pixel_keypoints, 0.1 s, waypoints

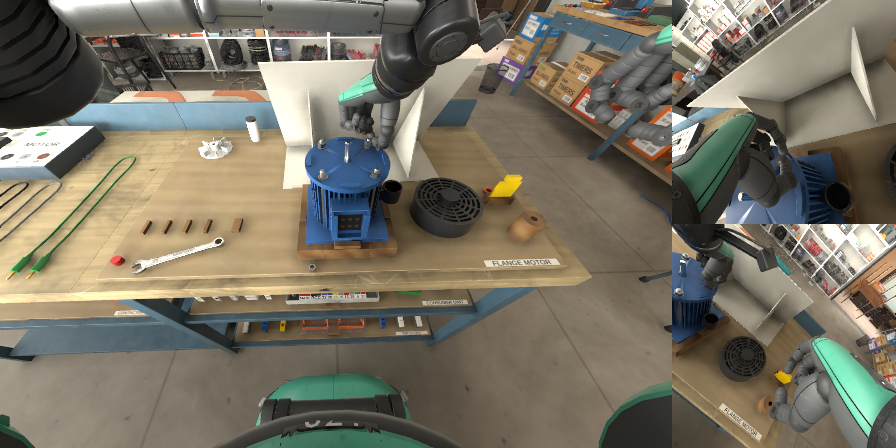R 320 -106 258, -1 62 78, -21 -77 61, 11, tips 17 29 106, 17 66 108, 6 43 74, -10 41 66, -21 39 60. L 62 -146 413, -1 63 78, 42 71 -57, 0, tips 19 -35 106, 22 -55 106, 6 -43 72, -9 -40 64, -21 -39 57. Base. Head -2 43. Camera 410, 0 -63 -78

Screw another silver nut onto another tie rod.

R895136496789374490760350502t500500500i500500500m500500500r500500500l500500500 L540266499531385498530375501t500485491i500512493m500500497r500500497l501499498 B500500501
